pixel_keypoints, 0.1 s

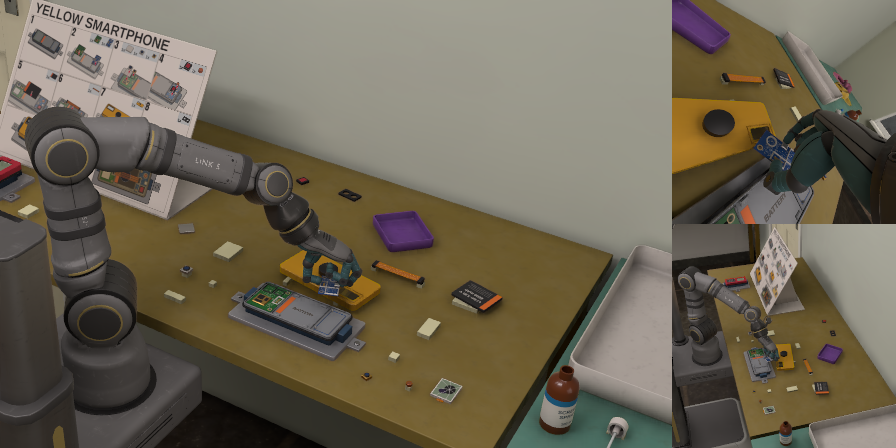R -9 101 1604, -6 84 54, 99 10 -6, 17, tips 14 18 91, 14 58 92, 5 38 54. Base. Camera 991, 6 -85 -53

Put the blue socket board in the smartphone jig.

R499526477489617479501623476t500504498i501495498m500500500
